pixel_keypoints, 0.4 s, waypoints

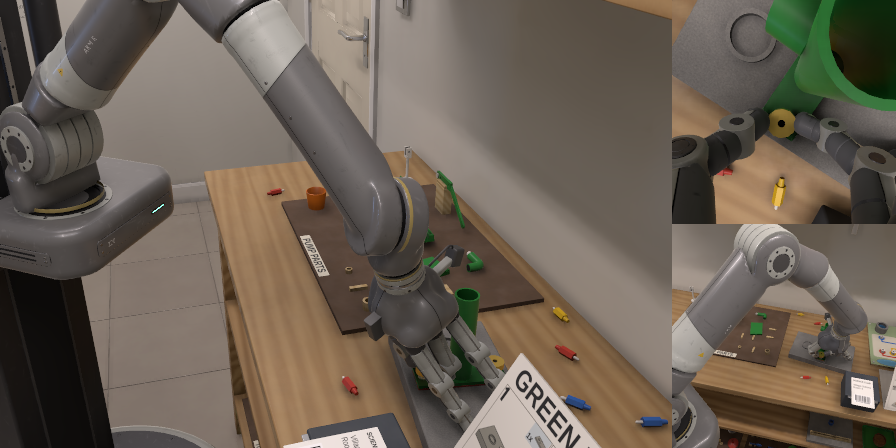R 122 193 967, 24 73 64, 62 39 -68, 20, tips 0 -25 176, 30 118 162, 0 18 177, -30 110 169. Camera 675, 0 -89 -46

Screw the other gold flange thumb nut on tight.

R572623500576694501599720498t500502499i500506494m500501500r500514488
